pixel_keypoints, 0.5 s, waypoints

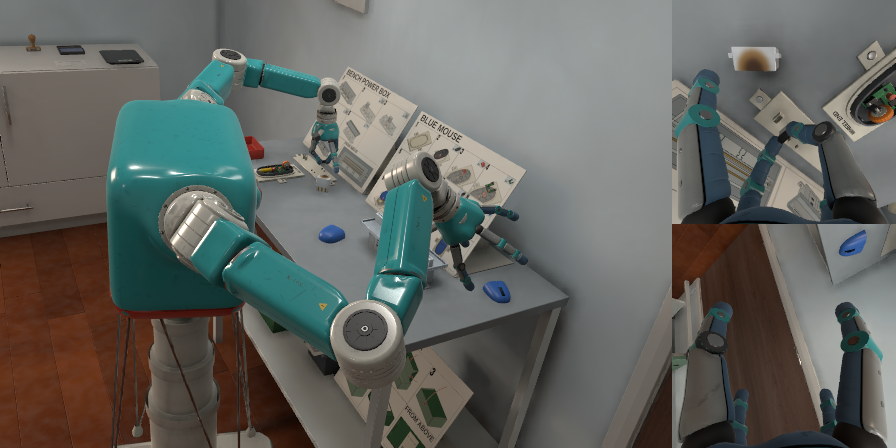R 269 45 1068, 69 55 46, 56 -82 14, 126, tips 0 -73 123, 72 0 123, 0 72 123, -72 0 123. L -38 -193 1871, -8 87 48, -88 17 -44, 10, tips 0 12 123, 83 0 118, 0 -11 124, -85 0 117. Base. Camera 795, 10 -87 -48

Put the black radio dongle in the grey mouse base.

R611479500t500500500r500500500 L454334482450392484456390482t500495497i500500500m500508496r496500497 B500500500
